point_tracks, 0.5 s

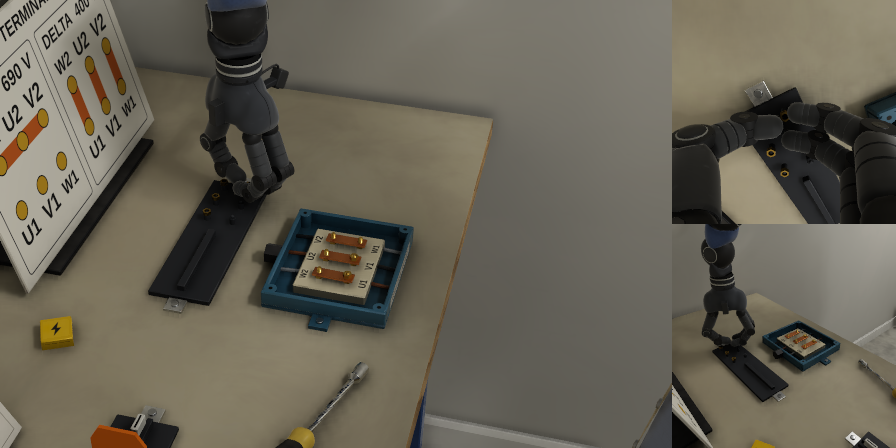R -126 -52 1548, -1 80 60, 72 43 -55, 1, tips 0 -13 158, 15 13 160, -15 9 159. Base. Camera 1718, 2 -80 -60
0: (240.1, 111.2, 1.475)
1: (238.4, 182.7, 1.553)
2: (248.5, 188.8, 1.542)
3: (0.000, -0.013, 0.158)
4: (0.015, 0.013, 0.160)
5: (-0.015, 0.009, 0.159)
base: (0.000, 0.000, 0.000)

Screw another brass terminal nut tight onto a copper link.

0: (266.3, 101.8, 1.436)
1: (261.1, 177.9, 1.510)
2: (275.7, 179.4, 1.507)
3: (0.000, -0.009, 0.157)
4: (0.015, 0.008, 0.158)
5: (-0.015, 0.008, 0.159)
